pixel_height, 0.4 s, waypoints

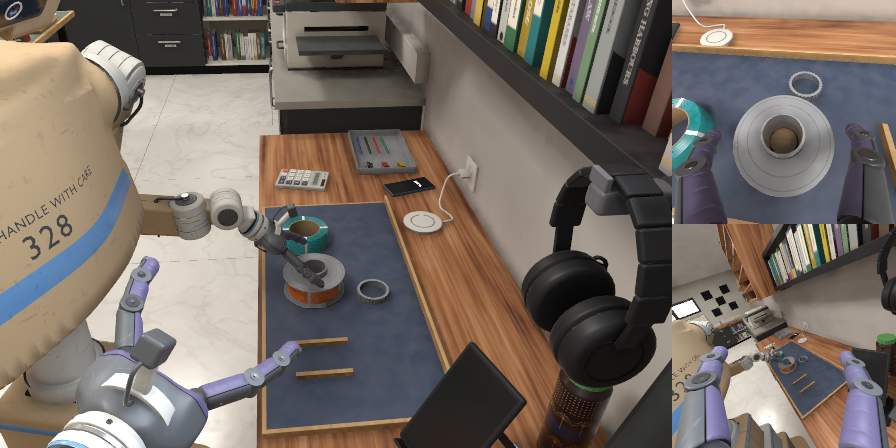R -101 340 377, 30 7 95, 87 39 -30, 126, tips 0 -74 146, 0 74 147. L -45 750 1004, 70 68 19, 26 0 -97, 126, tips 0 79 144, 0 -81 143. Base. Camera 850, 1 54 84, 100 -1 0

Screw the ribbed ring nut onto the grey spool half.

R217312510500500500500 L327261100492483524489t500490502i500521504 B500499500
